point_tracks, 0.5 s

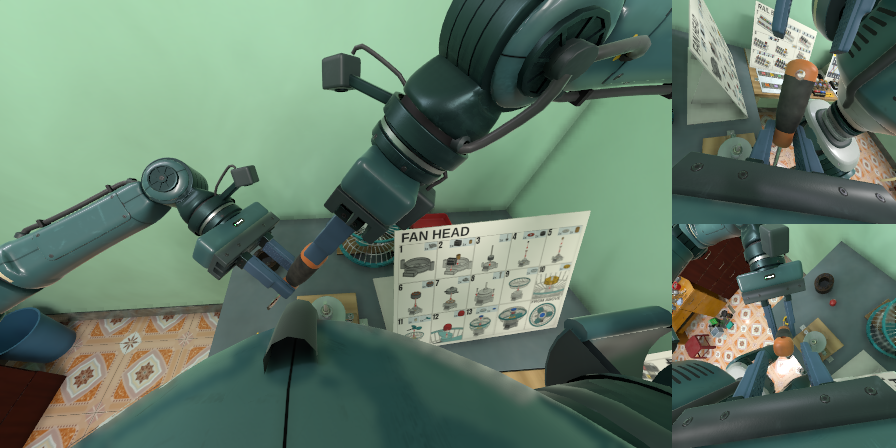R -9 15 255, -52 58 63, 38 -51 77, 46. L -64 81 325, 76 65 5, -38 50 -78, 26. Base. Head -8 48. Camera 1371, 0 -67 -74
0: (401.1, 155.8, 0.179)
1: (314.1, 254.2, 0.230)
2: (337.6, 221.7, 0.281)
10: (225.9, 225.1, 0.319)
11: (281.6, 290.8, 0.307)
12: (298.6, 268.5, 0.343)
base: (0.000, 0.000, 0.000)
head: (-0.141, 0.836)

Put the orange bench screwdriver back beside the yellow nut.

0: (382.0, 157.2, 0.217)
1: (320.7, 239.1, 0.279)
2: (338.9, 221.5, 0.315)
10: (218.4, 231.8, 0.335)
11: (274.4, 288.8, 0.347)
12: (279.5, 280.7, 0.365)
